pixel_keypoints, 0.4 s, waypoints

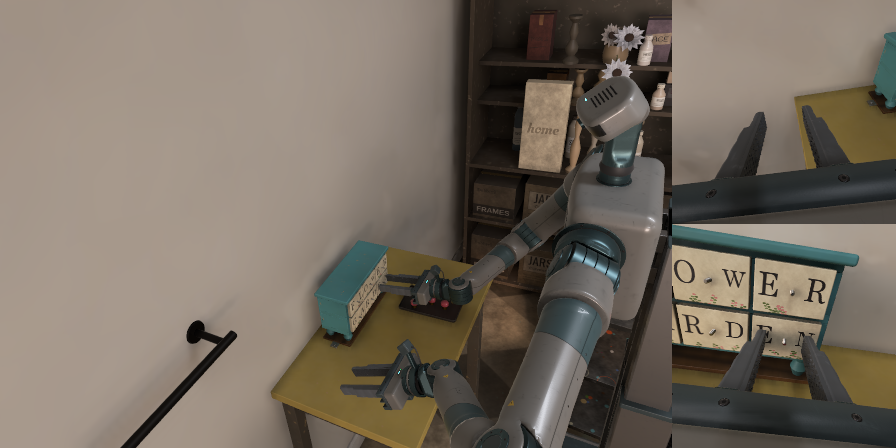R 173 201 1731, -84 -4 53, 48 -51 72, 48. L 39 376 1216, -73 20 65, 48 -51 71, 48. Base. Camera 1199, -11 -84 -53

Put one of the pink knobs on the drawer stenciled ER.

R588579488555602494561583495 L555731501 B501500500
